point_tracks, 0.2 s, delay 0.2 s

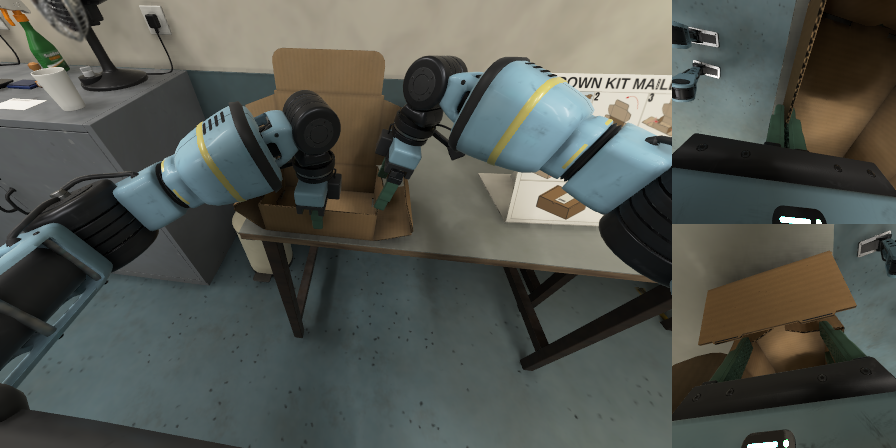R 97 -77 523, -24 63 74, -18 72 -67, 94. L -36 -6 513, 0 67 74, 13 -73 67, 3. Base. Head 8 47. Camera 1216, 0 -69 -73
0: (407.1, 135.4, 0.434)
1: (382.7, 170.2, 0.561)
2: (379.8, 204.5, 0.485)
10: (313.7, 172.1, 0.424)
11: (318.3, 216.2, 0.521)
12: (316.3, 224.2, 0.505)
base: (0.000, 0.000, 0.000)
head: (0.133, 0.817)

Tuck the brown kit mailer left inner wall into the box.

0: (405.1, 139.9, 0.439)
1: (381.4, 173.8, 0.566)
2: (378.4, 208.1, 0.489)
10: (313.9, 174.1, 0.429)
11: (319.3, 214.4, 0.531)
12: (315.5, 229.7, 0.502)
